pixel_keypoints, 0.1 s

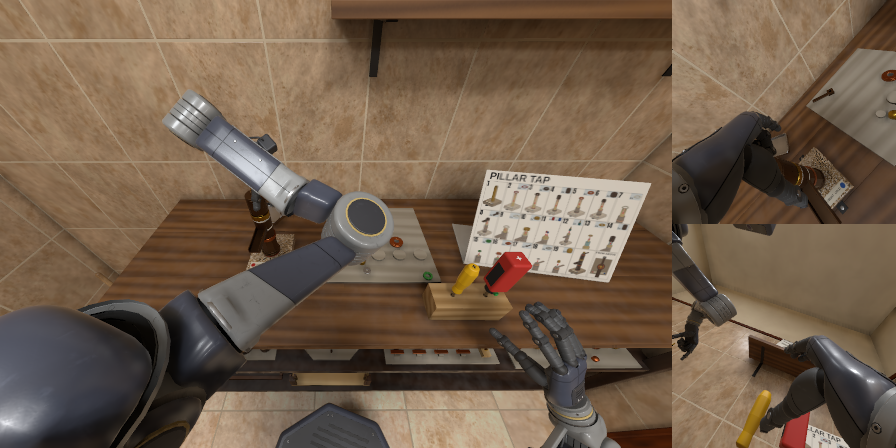R 332 193 426, -46 -67 59, -5 -64 -77, 96, tips 15 -12 123, 21 106 124, 4 106 125, -13 107 122, -28 104 102. L -170 -81 569, 1 73 68, -28 66 -70, 71, tips 15 11 123, 15 -105 123, 6 -43 78, -10 -40 66, -21 -39 60. Base. Head 18 44. Camera 610, 0 -72 -70

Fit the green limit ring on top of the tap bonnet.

R741755500t500500500i500500500r500500500 L421383500422468495442436504t500500500i500500500m500499497r500500500l500500499 B500500500
